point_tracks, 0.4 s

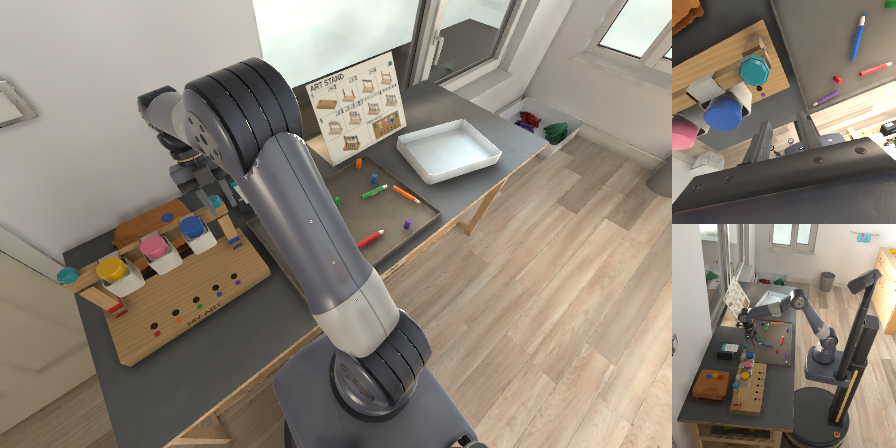R -264 -43 678, 24 75 62, 83 -48 27, 36. Base. Camera 784, 0 -60 -80
0: (193.8, 158.6, 0.604)
1: (209.8, 210.1, 0.670)
2: (232.6, 198.8, 0.685)
base: (0.000, 0.000, 0.000)

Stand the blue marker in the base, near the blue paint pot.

0: (246.9, 160.1, 0.695)
1: (256.6, 207.5, 0.750)
2: (276.5, 198.2, 0.764)
